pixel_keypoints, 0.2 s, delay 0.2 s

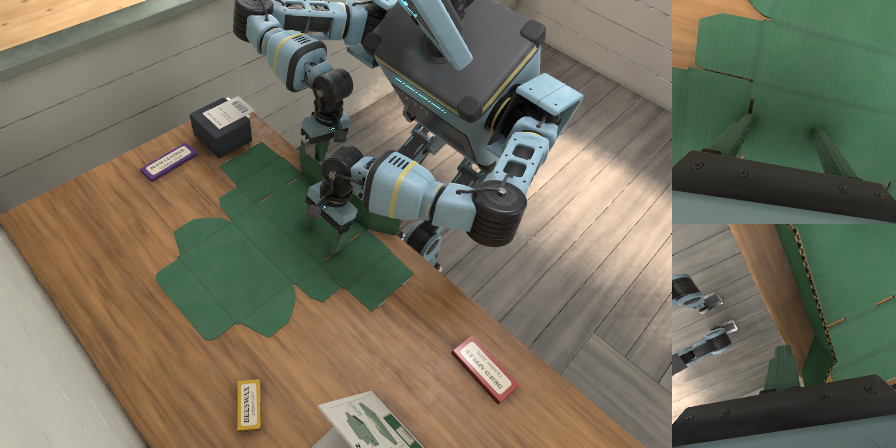R -42 -176 1244, -17 65 74, -82 33 -47, 0. L -33 27 1123, -23 69 68, -68 -62 39, 83. Base. Camera 939, 7 -59 -81

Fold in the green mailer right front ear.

R467341506471391511462395513 L496469515470501516501545513 B500500500
